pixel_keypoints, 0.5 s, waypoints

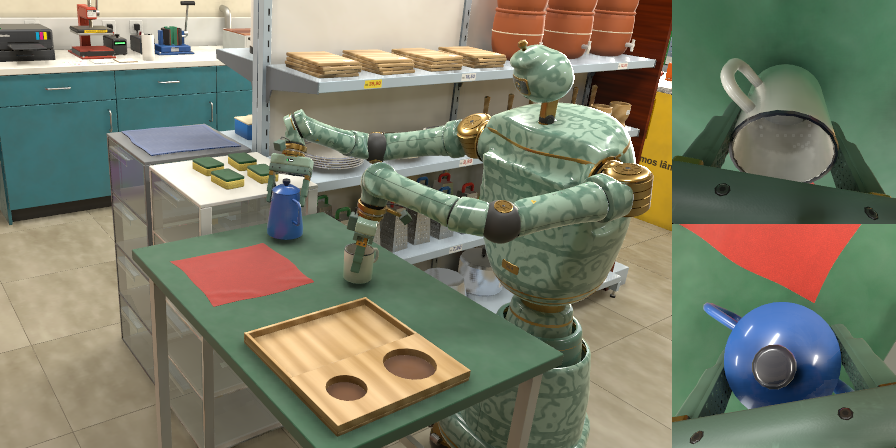R -137 -65 1803, -16 98 -9, -97 -14 18, 81. L 53 88 1600, -22 89 39, -16 36 -92, 71. Base. Camera 1544, 6 -92 -38

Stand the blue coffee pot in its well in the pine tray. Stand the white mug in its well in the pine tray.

R457376491466444492433437491 L535461490520539492524519487
